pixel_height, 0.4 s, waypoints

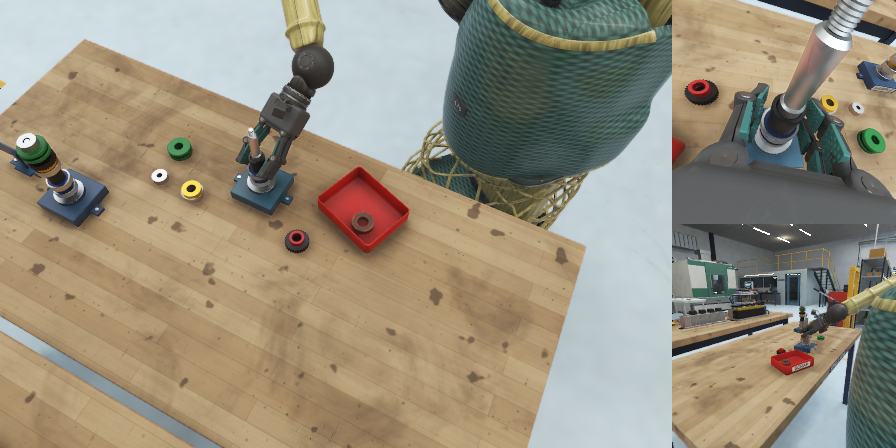R -157 863 627, -51 57 -64, -78 -1 62, 48. Camera 966, 1 87 49, 100 -1 0

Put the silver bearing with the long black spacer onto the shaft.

R256163104501500499490
